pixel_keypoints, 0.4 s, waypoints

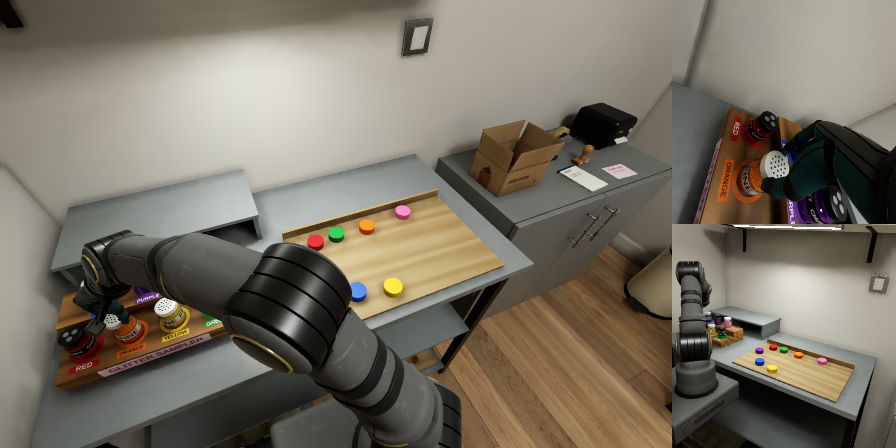R -411 171 568, 0 70 71, -98 -16 15, 21, tips 14 16 104, 13 62 105, 6 38 53. Base. Camera 1485, 0 -70 -71

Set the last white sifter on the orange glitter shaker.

R243582507286639508275636504t501515497i502486497m500500501 B500500500
